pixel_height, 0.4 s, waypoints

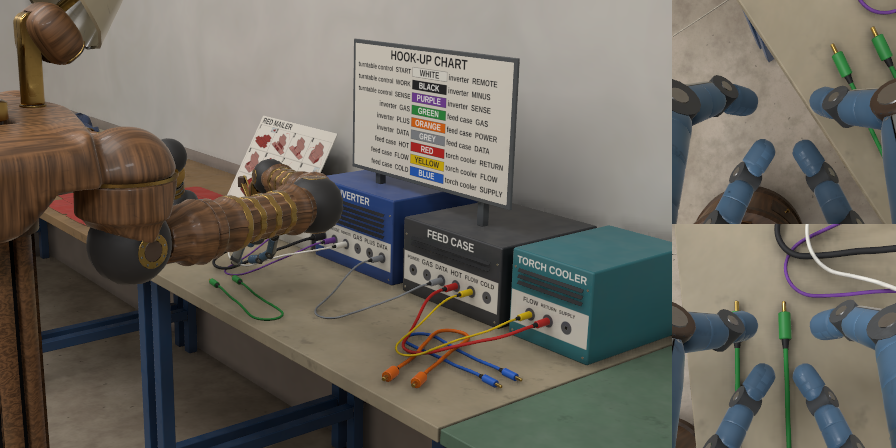R -222 728 2386, -27 80 54, 89 43 -18, 47, tips 0 -42 178, 42 0 179, 0 25 179, -25 0 179. L -373 695 2310, -3 88 48, 67 -33 66, 47, tips 0 42 179, 42 0 179, 0 -25 179, -25 0 179. Base. Camera 821, 0 26 96, 100 -1 0

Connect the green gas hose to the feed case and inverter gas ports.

R239270036499496500499t500500500i500500500m500500500r500500499 L176247126500500500501t500500500i500500500m500500500r500500500 B500500500
